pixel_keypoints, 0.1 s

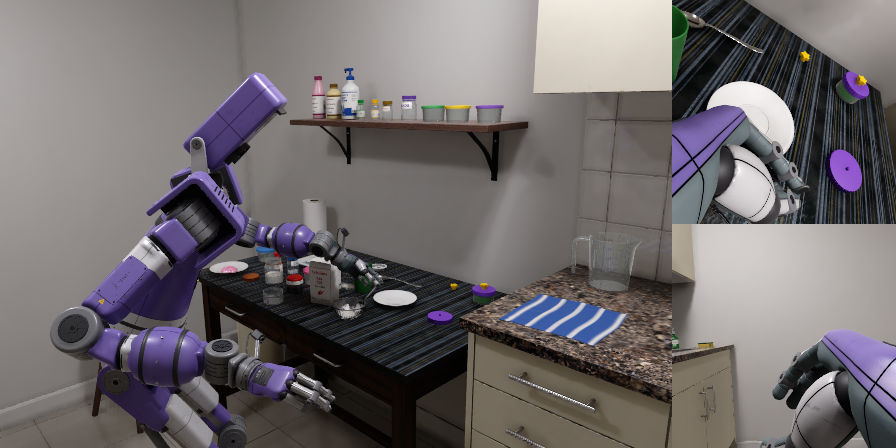R -25 334 1013, 83 55 10, 33 -34 -88, 35, tips 15 22 124, 24 72 125, 6 72 125, -10 40 66. L 134 194 1755, 63 61 -48, -45 -22 -87, 0, tips 16 -40 124, 25 -51 125, 6 -52 125, -10 -43 56. Base. Camera 710, -2 -97 -23

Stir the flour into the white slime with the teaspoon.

R432714500481765498489763503t500500500r500500499 L515553497538588496540589497t503479491i495511495m500507497r500500500 B500500500
